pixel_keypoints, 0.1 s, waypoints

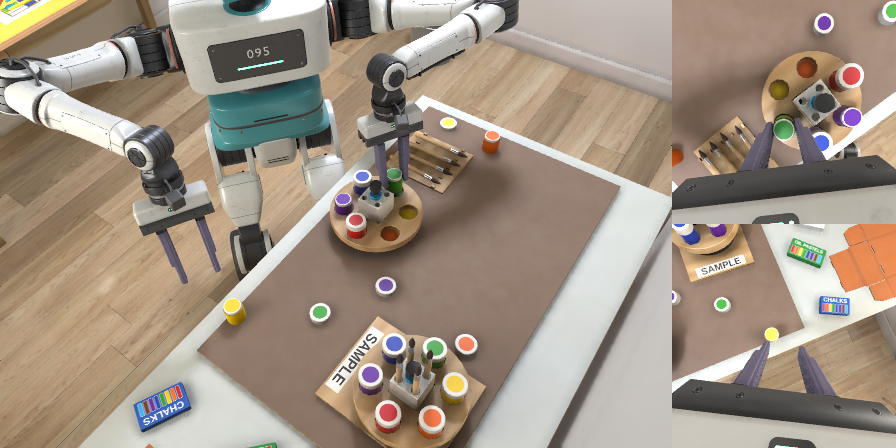R -259 87 1064, 18 82 54, -92 33 -19, 52. L 130 -104 1256, 13 73 67, -92 34 -19, 39. Base. Camera 1790, -6 -61 -79

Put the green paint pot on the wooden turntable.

R342489500382556499345577499 L553364503547437503566426502
